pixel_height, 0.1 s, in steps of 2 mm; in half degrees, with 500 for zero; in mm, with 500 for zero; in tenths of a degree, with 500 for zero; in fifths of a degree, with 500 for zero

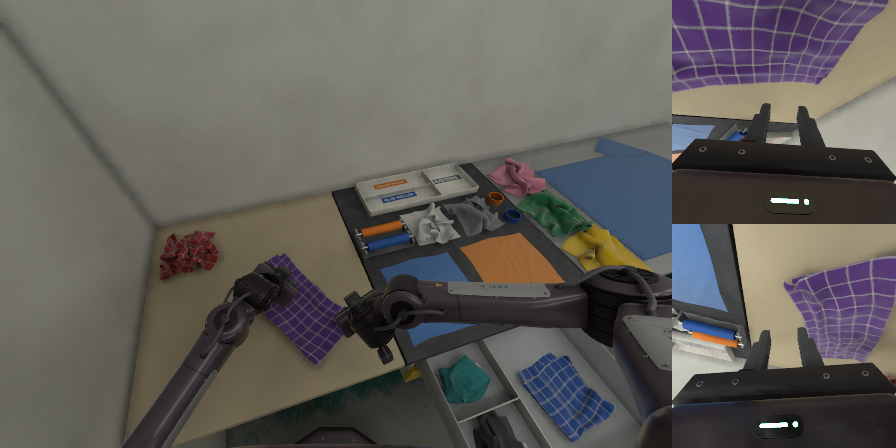R 45 671 310, -10 84 54, -84 22 -50, 34. L -134 672 392, 13 77 62, -78 -30 55, 34. Base. Head 0 49. Camera 1590, 0 75 66, 100 0 0

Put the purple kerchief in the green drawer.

R353305459498485496500 L287282458497500502500 B500500500
